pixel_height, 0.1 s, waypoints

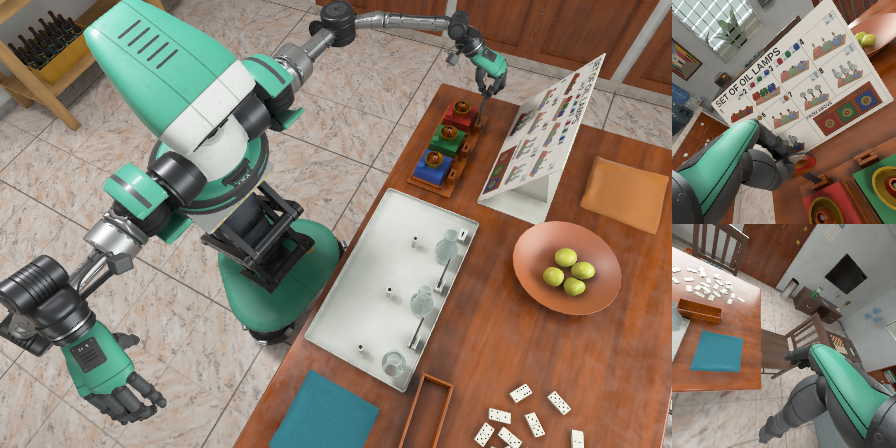R -378 657 97, -1 100 0, 53 0 -85, 96, tips 15 -12 123, 21 106 124, 4 106 125, -13 107 122, -28 104 102. L 356 920 904, 9 99 -5, -89 11 45, 0, tips 15 -38 124, 24 -51 126, 6 -52 125, -10 -43 56, -22 -41 51. Base. Camera 1092, -9 88 47, 99 10 0

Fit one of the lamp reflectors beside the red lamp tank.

R144370435500500499500t500500500i500500500r500500500 L487092172t501490497i498505498m499505498r501501500l501500500 B500500500
